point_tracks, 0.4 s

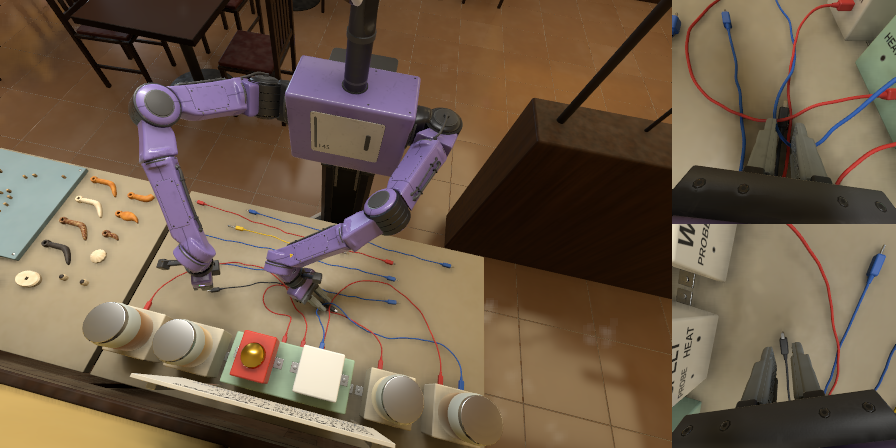R -386 174 922, -22 51 84, -26 -86 45, 21. L -39 248 967, 57 67 47, -51 74 -44, 21. Base. Camera 993, 5 -47 -88
0: (199.5, 265.5, 0.822)
1: (205.9, 287.8, 0.913)
2: (205.0, 274.9, 0.931)
10: (298.5, 279.9, 0.910)
11: (319.1, 307.9, 0.958)
12: (326.0, 296.7, 0.976)
base: (0.000, 0.000, 0.000)

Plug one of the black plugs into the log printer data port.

0: (199.5, 265.6, 0.822)
1: (205.9, 287.8, 0.913)
2: (205.0, 274.9, 0.931)
10: (302.9, 282.5, 0.907)
11: (323.4, 310.4, 0.955)
12: (330.2, 299.1, 0.973)
